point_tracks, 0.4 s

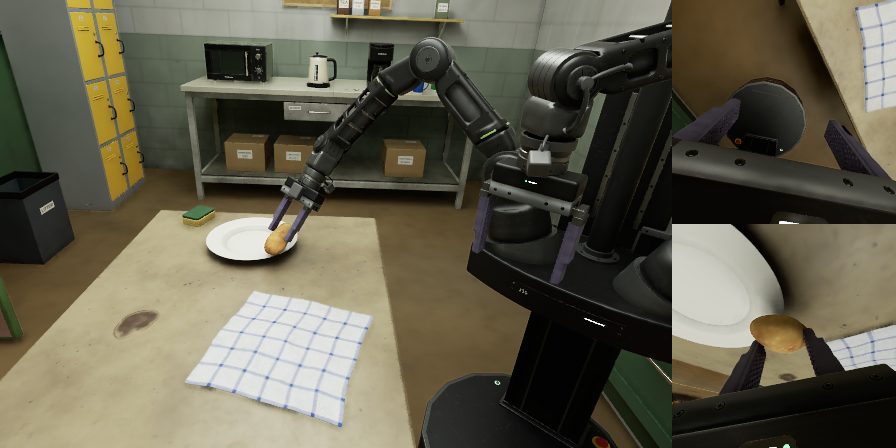R -150 21 1117, -50 86 4, 77 47 -43, 50. L 277 52 628, -3 90 44, -72 -33 61, 110. Camera 618, 4 -89 -44
0: (302.2, 192.8, 1.112)
1: (271.1, 224.8, 1.132)
2: (289.5, 237.1, 1.102)
10: (535.1, 183.6, 0.575)
11: (475.9, 241.9, 0.667)
12: (560.2, 274.2, 0.588)

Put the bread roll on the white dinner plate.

0: (314.2, 205.0, 1.160)
1: (284.1, 235.2, 1.182)
2: (301.5, 247.4, 1.150)
10: (535.3, 183.5, 0.575)
11: (475.9, 241.7, 0.667)
12: (560.2, 274.0, 0.589)
